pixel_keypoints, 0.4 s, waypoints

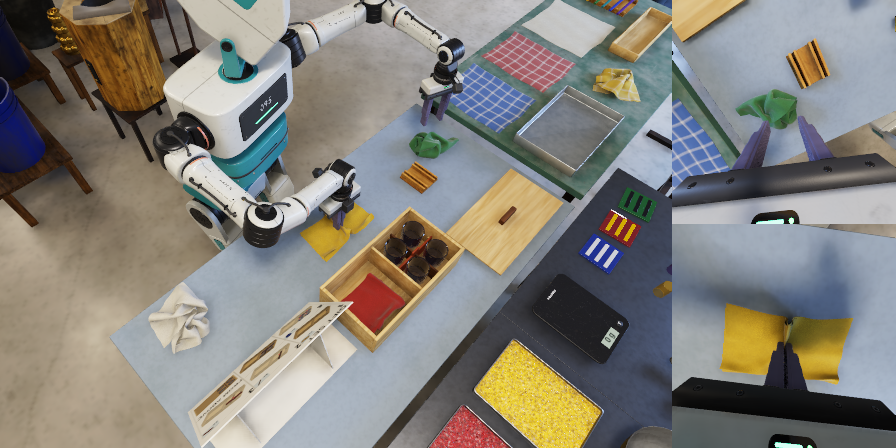R 7 2 1422, -3 54 84, 72 -57 40, 3. L 324 -356 1497, -3 55 84, -90 35 -26, 52. Base. Camera 1211, 4 -54 -84

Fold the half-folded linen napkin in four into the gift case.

R503454473500490476503486473 L602299500 B500500500
